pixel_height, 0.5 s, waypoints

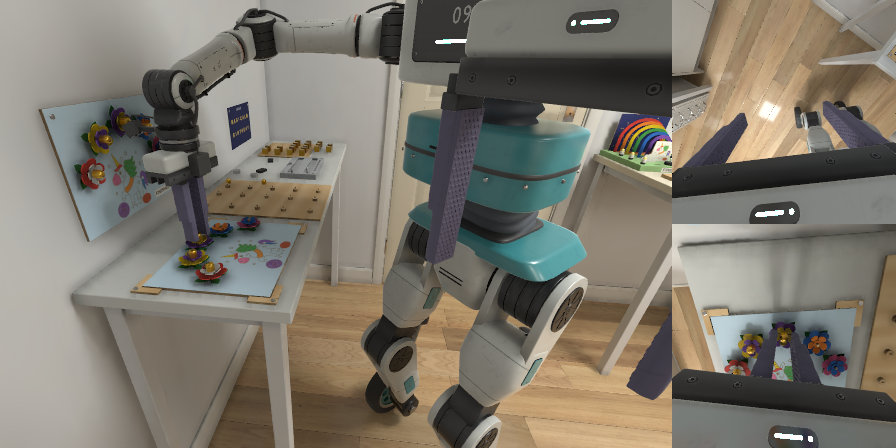R -268 308 570, 0 100 0, 31 0 95, 22. L 127 135 173, 0 100 0, -54 0 84, 128. Base. Camera 352, 1 45 89, 100 -2 0

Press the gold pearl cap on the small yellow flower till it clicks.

R195224057500500500500 L522291217 B500500500
